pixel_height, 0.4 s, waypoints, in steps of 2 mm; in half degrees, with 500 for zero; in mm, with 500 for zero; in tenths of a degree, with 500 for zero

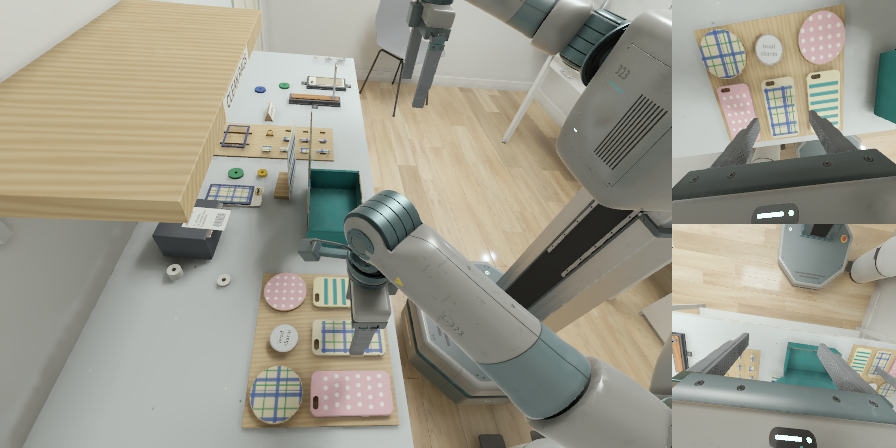R 203 319 709, 0 100 0, 3 0 -100, 128. L 78 532 239, 1 100 0, -3 0 100, 91. Base. Camera 1410, 6 75 66, 100 -8 0

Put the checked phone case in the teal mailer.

R412086546500500500500 L348334410500500501500 B500500500
